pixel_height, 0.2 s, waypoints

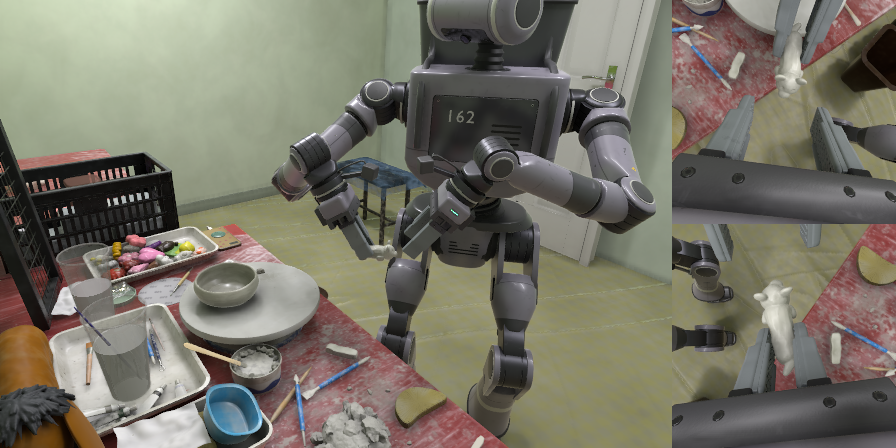R 58 403 795, 50 86 -14, -19 -5 -98, 22. L 145 378 777, -58 80 15, 18 -5 98, 58. Camera 586, 0 41 91, 100 -1 0

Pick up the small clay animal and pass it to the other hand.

R364247183500500500499 L406244199500500501500
